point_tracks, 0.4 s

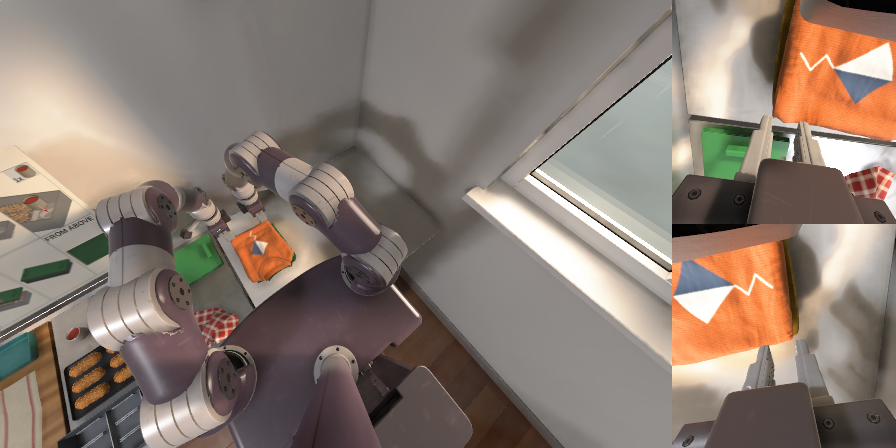R -296 -32 881, 4 48 88, -60 -69 40, 26. L -407 39 845, 3 49 87, 60 69 -40, 26. Base. Camera 895, 0 -44 -90
0: (248.1, 197.2, 0.776)
1: (262.4, 218.8, 0.872)
2: (257.0, 211.0, 0.891)
10: (210.6, 217.1, 0.740)
11: (229.6, 237.6, 0.836)
12: (224.6, 229.0, 0.854)
base: (0.000, 0.000, 0.000)

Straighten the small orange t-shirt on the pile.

0: (252.9, 205.0, 0.757)
1: (266.7, 226.3, 0.853)
2: (261.0, 218.0, 0.872)
10: (212.6, 223.2, 0.721)
11: (231.6, 243.2, 0.818)
12: (226.4, 234.3, 0.836)
